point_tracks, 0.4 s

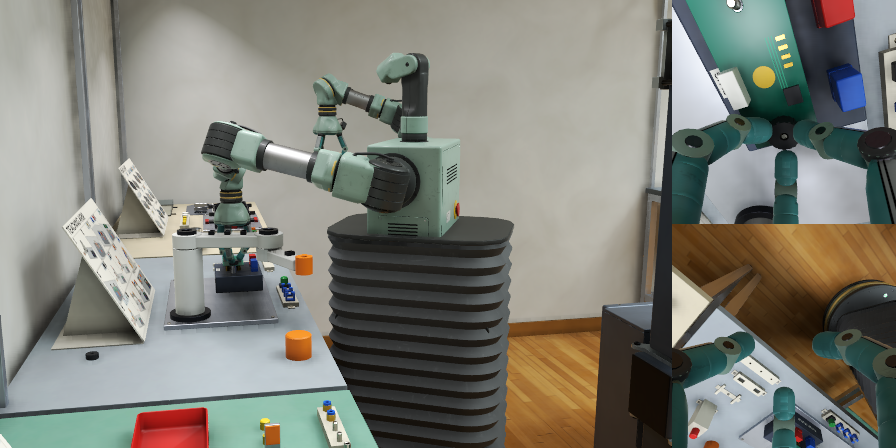R -27 -202 2335, 0 98 17, 43 15 -89, 49, tips 0 -33 147, 28 16 146, -28 16 147. L -275 89 1916, 1 98 17, 92 -7 37, 19, tips 0 16 144, 16 -10 145, -16 -7 145. Base. Camera 522, -1 -98 -18
0: (326.5, 124.0, 2.315)
1: (322.3, 160.3, 2.366)
2: (331.3, 162.0, 2.305)
3: (0.000, -0.033, 0.147)
4: (0.028, 0.016, 0.146)
5: (-0.028, 0.016, 0.147)
10: (230.7, 211.8, 1.895)
11: (239.3, 255.4, 1.923)
12: (225.0, 256.7, 1.909)
13: (0.000, 0.016, 0.144)
14: (0.016, -0.010, 0.145)
15: (-0.016, -0.007, 0.145)
base: (0.000, 0.000, 0.000)

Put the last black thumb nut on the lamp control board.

0: (326.5, 124.1, 2.315)
1: (322.4, 160.3, 2.366)
2: (331.3, 162.0, 2.305)
3: (0.000, -0.032, 0.147)
10: (231.2, 213.1, 1.896)
11: (242.7, 256.3, 1.927)
12: (222.8, 258.2, 1.907)
13: (0.000, 0.025, 0.147)
14: (0.022, -0.013, 0.147)
15: (-0.022, -0.013, 0.146)
